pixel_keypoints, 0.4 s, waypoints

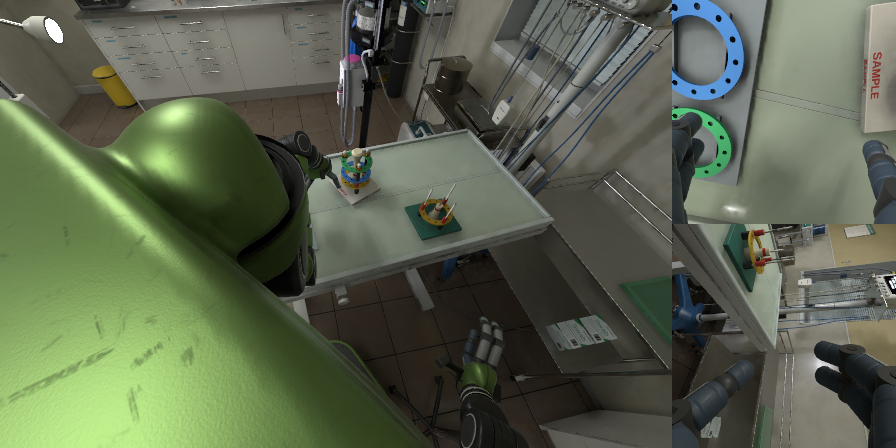R 341 251 571, 46 -64 62, 8 -67 -74, 49, tips 0 -34 145, 12 33 146, -12 33 146. L -60 -122 901, -2 56 83, 92 -32 23, 126, tips 0 75 145, 12 -74 146, -12 -74 146. Base. Head 52 57. Camera 812, 0 -55 -84

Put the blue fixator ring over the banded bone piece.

R638736500t500500500i500500500m500500500 L447431572469454562434471567t500500500i500500500m500499500 B500500500
